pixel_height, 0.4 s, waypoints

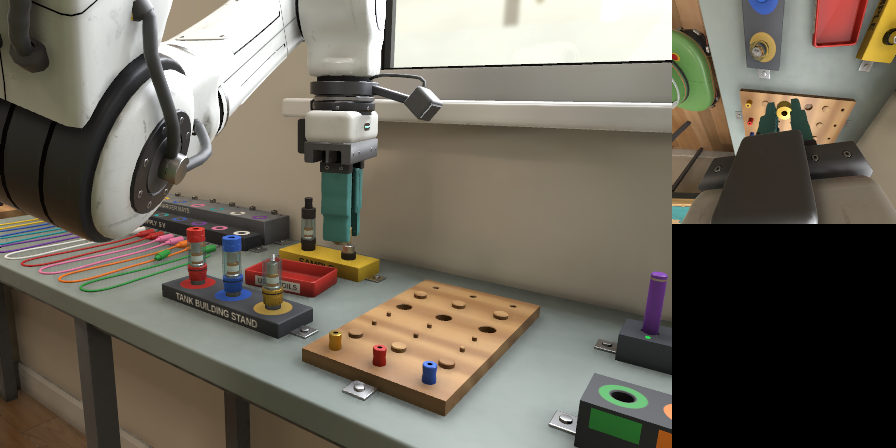R 8 132 553, 0 100 0, 34 0 94, 21. Base. Camera 246, 0 23 97, 100 -2 0

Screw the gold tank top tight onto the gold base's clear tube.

R278229108499414500492 B500500500
